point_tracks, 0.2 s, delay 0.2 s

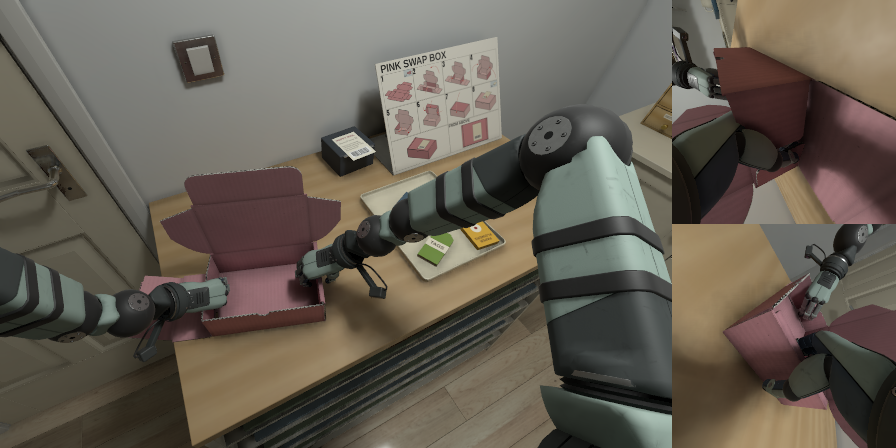R -37 119 695, -7 47 88, -99 6 -11, 28, tips 13 19 105, 18 60 105, 4 59 106, -11 60 102. L -253 143 694, -19 0 98, -98 5 -19, 0, tips 8 -28 105, 18 -37 104, 4 -39 104, -10 -39 101. Base. Head -14 49. Camera 636, 0 -66 -75
0: (318.7, 258.2, 0.589)
1: (328.7, 278.6, 0.698)
2: (305.9, 280.3, 0.693)
3: (0.013, 0.019, 0.105)
4: (0.018, 0.060, 0.105)
5: (0.004, 0.059, 0.106)
6: (-0.011, 0.060, 0.102)
10: (202.8, 305.0, 0.576)
11: (209.5, 291.4, 0.692)
12: (219.5, 290.5, 0.696)
13: (0.008, -0.028, 0.105)
14: (0.018, -0.037, 0.104)
15: (0.004, -0.039, 0.104)
16: (-0.010, -0.039, 0.101)
base: (0.000, 0.000, 0.000)
head: (-0.250, 0.850)

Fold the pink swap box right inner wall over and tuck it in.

0: (320.1, 228.6, 0.562)
1: (333.7, 263.2, 0.659)
2: (309.8, 265.8, 0.655)
3: (0.013, 0.018, 0.105)
6: (-0.010, 0.060, 0.102)
10: (203.0, 309.2, 0.584)
11: (209.6, 295.3, 0.700)
12: (219.5, 294.4, 0.703)
13: (0.015, -0.049, 0.097)
14: (0.017, -0.032, 0.101)
15: (0.004, -0.037, 0.103)
16: (-0.010, -0.038, 0.101)
head: (-0.249, 0.850)
